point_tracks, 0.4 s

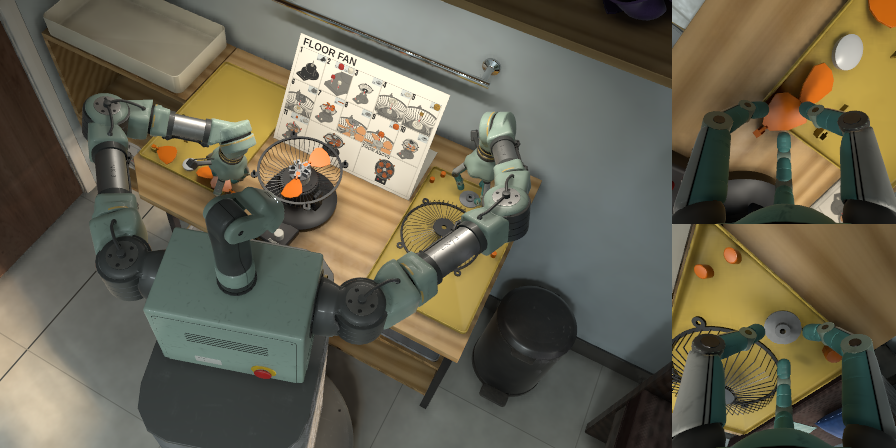R 361 -89 1674, -5 54 84, 94 31 -15, 50, tips 0 -33 147, 29 16 146, -28 16 147. L -294 -113 1669, -28 36 89, -66 -74 9, 41, tips 0 28 147, 25 -14 147, -24 -14 147. Base. Camera 2167, 5 -54 -84
0: (484.5, 160.0, 1.574)
1: (460.2, 184.7, 1.679)
2: (486.2, 192.8, 1.669)
3: (0.000, -0.033, 0.147)
4: (0.029, 0.016, 0.146)
5: (-0.028, 0.016, 0.147)
10: (228.2, 159.0, 1.562)
11: (214.5, 171.0, 1.671)
12: (229.6, 188.2, 1.666)
13: (0.000, 0.028, 0.147)
14: (0.025, -0.014, 0.147)
15: (-0.024, -0.014, 0.147)
base: (0.000, 0.000, 0.000)

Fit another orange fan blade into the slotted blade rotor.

0: (484.5, 159.9, 1.574)
1: (460.2, 184.7, 1.679)
2: (486.3, 192.9, 1.669)
3: (0.000, -0.034, 0.147)
5: (-0.029, 0.017, 0.146)
10: (228.2, 158.8, 1.564)
11: (217.0, 174.0, 1.672)
12: (227.0, 185.6, 1.668)
13: (0.000, 0.022, 0.147)
14: (0.020, -0.012, 0.147)
15: (-0.020, -0.012, 0.147)
